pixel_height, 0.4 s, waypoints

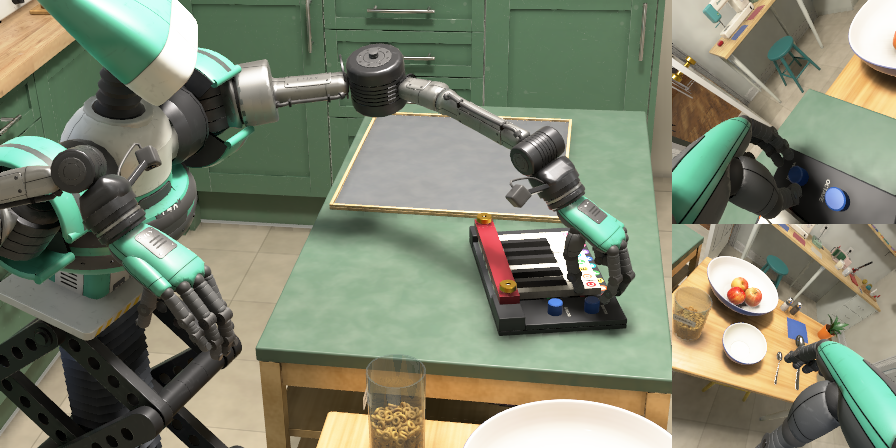R -206 696 1097, 1 100 0, 89 -1 -45, 96, tips 15 -12 123, 21 106 124, 4 106 125, -13 107 122, -28 104 102. L 343 859 1422, 0 100 -1, -82 1 57, 28, tips 15 -25 124, 23 -68 125, 6 -68 125, -10 -40 65, -22 -39 59. Base. Camera 915, -2 46 89, 100 4 0

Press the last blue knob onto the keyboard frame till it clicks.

R184328218t500500500 L595243131500500500530t500516500i500484500m500484500r500500500l500500500 B500500500
